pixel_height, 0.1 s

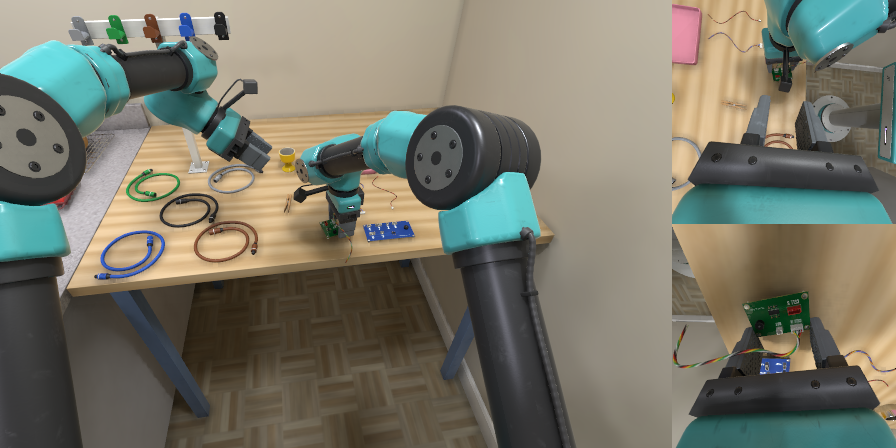R 13 578 647, -4 100 -2, -34 0 94, 59. L -155 380 636, 74 67 4, 5 -1 -100, 34. Camera 608, 0 67 74, 100 0 0

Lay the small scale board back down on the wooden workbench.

R340226016500500500490 L260155228500500500500
